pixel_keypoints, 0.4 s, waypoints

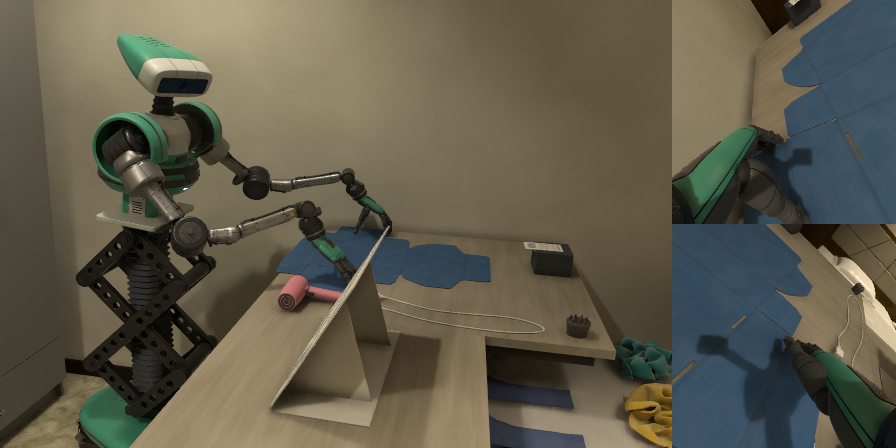R -25 163 1869, -19 94 30, 96 24 -15, 30, tips 55 104 75, 27 143 98, 5 154 101, -18 145 97, -40 121 88. L 130 29 2324, -9 96 26, -99 -8 -7, 96, tips 15 12 123, 21 -106 124, 4 -110 125, -13 -107 122, -28 -104 102. Base. Camera 1462, 3 -96 -27

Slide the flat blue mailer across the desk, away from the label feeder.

R478525502463578502477584503t500500500i500500499m499495505r500499501l499502497 L521463504502507506533512503t500500500i500500500m499509501 B500500500
